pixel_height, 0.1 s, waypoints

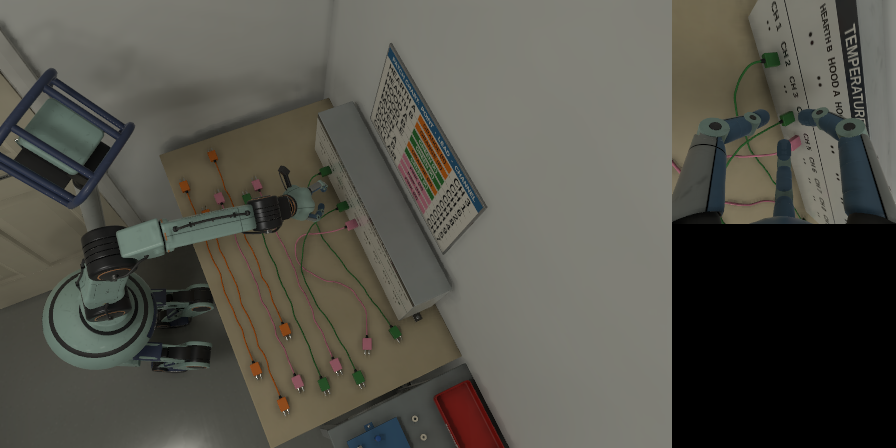R 56 1323 581, 51 70 49, 85 -36 -38, 39, tips 0 -27 146, 24 14 146, -24 14 147. Base. Camera 1478, 8 93 35, 100 -8 0

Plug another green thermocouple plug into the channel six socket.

R302190180500472500501t500500500i500500500m499500500 B501500500
